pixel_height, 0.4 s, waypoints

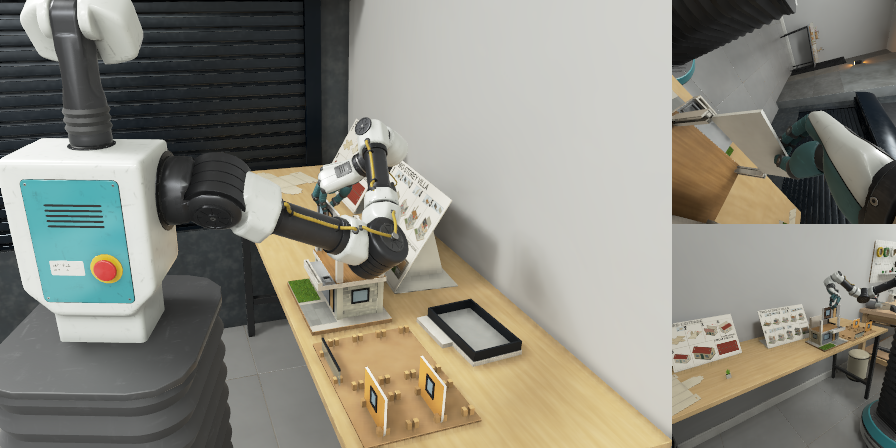R -19 501 1335, -23 82 52, -95 -6 -31, 0, tips 15 39 124, 24 54 126, 7 54 125, -10 43 55, -22 42 51. Base. Camera 788, 0 38 92, 100 0 0

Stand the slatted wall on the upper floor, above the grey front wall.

R327206280500500500499t502514495i498492497m499492496r500500500l500500500 B500500500
